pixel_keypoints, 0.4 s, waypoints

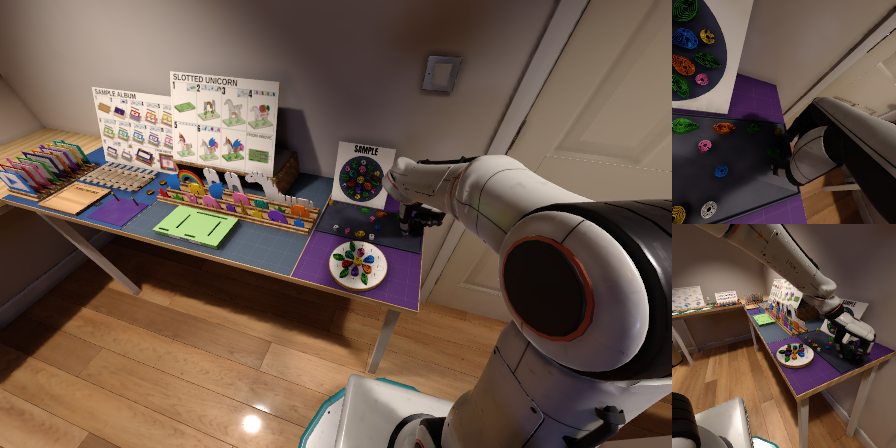R 242 11 801, 0 70 71, 76 -46 45, 13, tips 21 42 177, 22 90 179, 9 62 105, -14 57 93, -30 55 84. Camera 611, 0 -70 -71

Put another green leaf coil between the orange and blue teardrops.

R582463506571507508575503503t500502500i500497500m500500500r500500500l500500501
